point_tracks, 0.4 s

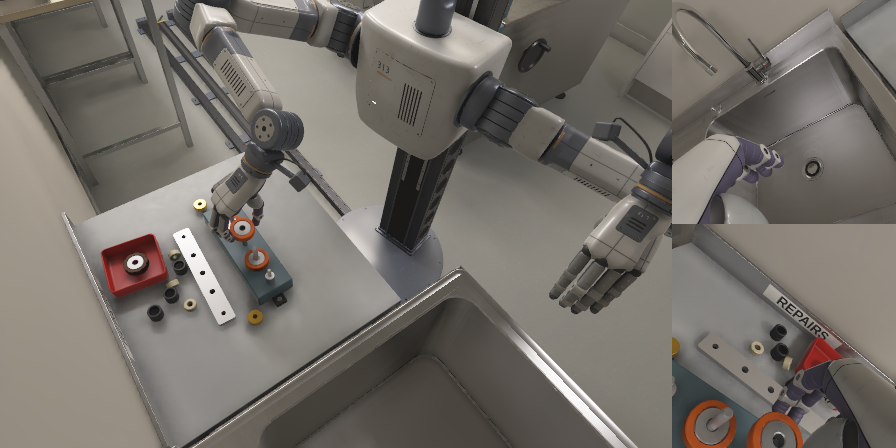R -188 7 875, -5 58 81, -82 44 -37, 42, tips 15 17 124, 24 74 125, 6 74 125, -10 42 56, -22 42 51. L 365 70 665, -5 58 81, 67 -58 46, 96, tips 15 12 123, 21 -106 124, 4 -106 125, -13 -107 122, -28 -104 102. Base. Camera 1673, 5 -58 -81
0: (232.4, 187.6, 0.777)
1: (254.5, 219.7, 0.886)
2: (226.5, 233.7, 0.863)
3: (0.015, 0.017, 0.124)
4: (0.024, 0.074, 0.125)
5: (0.006, 0.074, 0.125)
6: (-0.010, 0.042, 0.056)
7: (-0.022, 0.042, 0.051)
10: (622.0, 222.9, 0.568)
11: (591.5, 245.9, 0.692)
12: (559.1, 294.0, 0.639)
13: (0.015, 0.012, 0.123)
14: (0.021, -0.106, 0.124)
15: (0.004, -0.106, 0.125)
16: (-0.013, -0.107, 0.122)
17: (-0.028, -0.104, 0.102)
base: (0.000, 0.000, 0.000)

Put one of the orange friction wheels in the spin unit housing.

0: (235.2, 199.6, 0.805)
1: (253.3, 230.7, 0.911)
2: (232.6, 241.3, 0.893)
3: (0.016, 0.031, 0.122)
4: (0.023, 0.067, 0.124)
5: (0.006, 0.067, 0.123)
6: (-0.010, 0.043, 0.056)
7: (-0.021, 0.042, 0.051)
10: (622.0, 223.1, 0.568)
11: (591.5, 246.0, 0.692)
12: (559.2, 294.2, 0.638)
